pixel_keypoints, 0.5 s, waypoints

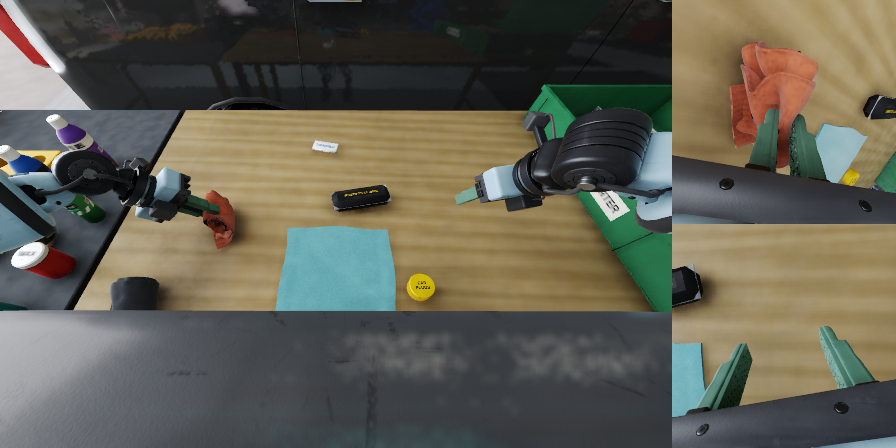R 288 -56 482, -7 13 99, 98 -15 8, 65. L -288 -29 551, 55 26 79, 78 -51 -37, 12. Base. Head 0 58. Camera 518, 0 -53 -85

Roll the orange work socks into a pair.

R693429501 L300479531367489519363498517 B500500500
